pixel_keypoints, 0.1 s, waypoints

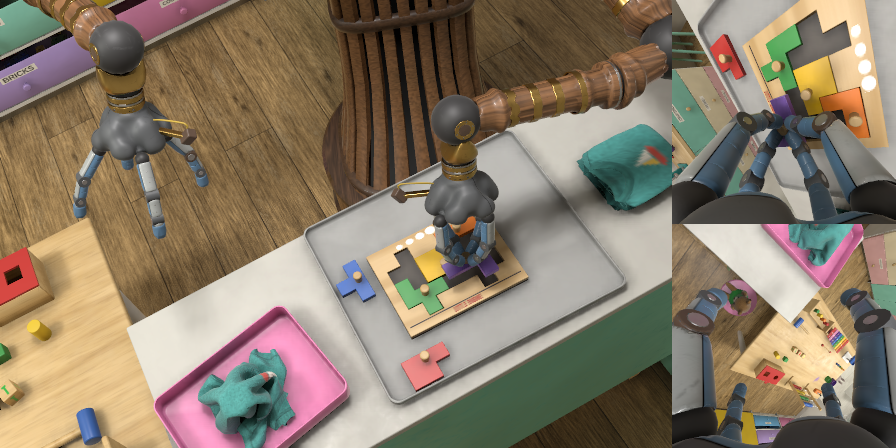R -344 -54 1378, -2 78 63, -90 26 -35, 195, tips 0 -110 179, 109 0 179, 0 109 179, -109 0 179. L 240 54 1439, 15 80 58, -66 -35 66, 11, tips 0 14 178, 16 1 179, 0 -16 180, -15 0 178. Camera 2202, -16 -48 -86

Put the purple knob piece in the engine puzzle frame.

R297368500t500500500i500500500m500500500 L624474518623547516632554521t500486492i478495486m502527484r521496487
